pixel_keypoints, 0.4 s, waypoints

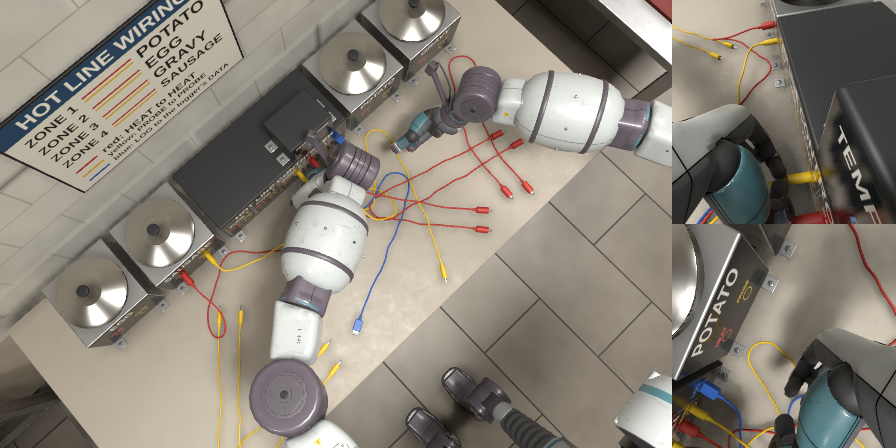R 135 -170 1217, -74 56 37, 30 -22 93, 12, tips 24 35 133, 26 81 135, 9 54 93. L -62 -98 1257, -5 -30 95, 58 -78 -22, 0, tips 24 -49 132, 27 -70 134, 9 -55 83. Base. Camera 1260, -2 -17 -98

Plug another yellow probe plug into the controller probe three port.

R598340502555390499558388504t500500500i500500500m500500499 L473459500478431499470448501t501514502i498489502m499499510 B500500500
